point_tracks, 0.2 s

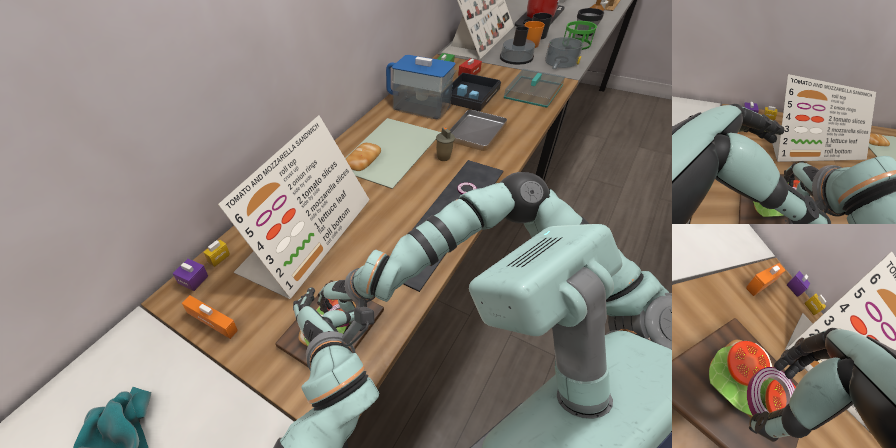R 6 190 919, 8 71 70, -82 -35 45, 47, tips 13 8 104, 20 67 105, 5 68 105. L 1 128 705, 46 -21 87, 88 21 -42, 81, tips 13 10 103, 18 -89 104, 3 -89 105. Base. Camera 887, -9 -72 -69
0: (333.2, 277.1, 0.836)
1: (351.2, 320.0, 0.904)
2: (324.8, 305.9, 0.935)
3: (0.013, 0.008, 0.104)
4: (0.020, 0.067, 0.105)
5: (0.005, 0.068, 0.105)
10: (295.7, 333.8, 0.601)
11: (363.7, 311.1, 0.684)
12: (308.6, 293.4, 0.726)
13: (0.013, 0.010, 0.103)
14: (0.018, -0.089, 0.104)
15: (0.003, -0.089, 0.105)
base: (0.000, 0.000, 0.000)

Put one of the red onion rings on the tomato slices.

0: (318.6, 280.0, 0.850)
1: (334.2, 320.3, 0.922)
2: (314.3, 309.4, 0.946)
3: (0.013, 0.013, 0.104)
4: (0.020, 0.065, 0.105)
5: (0.005, 0.066, 0.105)
10: (295.6, 333.9, 0.601)
11: (363.6, 311.1, 0.684)
12: (308.6, 293.3, 0.726)
